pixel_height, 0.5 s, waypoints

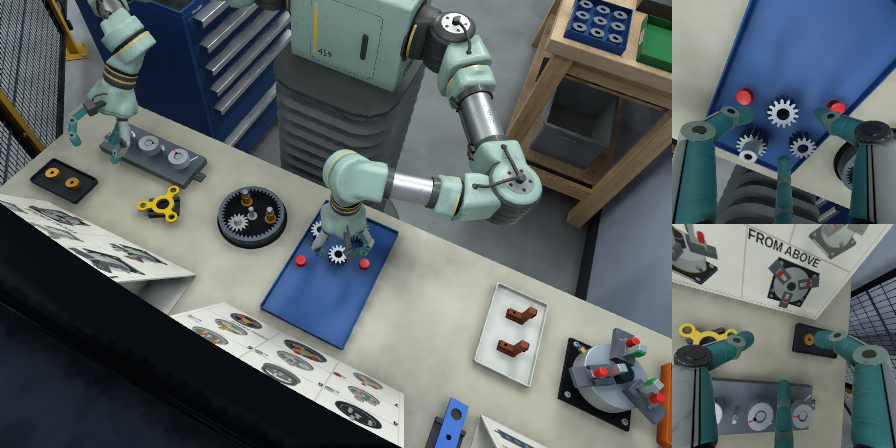R -457 734 631, -41 81 -42, -74 -3 67, 77, tips 0 -46 146, 40 23 146, -40 23 147. L 65 819 458, 0 100 0, -81 0 -59, 76, tips 0 46 147, 40 -23 146, -40 -23 146. Base. Camera 896, 6 85 52, 100 -7 0

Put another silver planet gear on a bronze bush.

R101144161500500500501t500500500i500500500m500501500 L339246059500500500501t500500500i501500500m500500500 B500500500
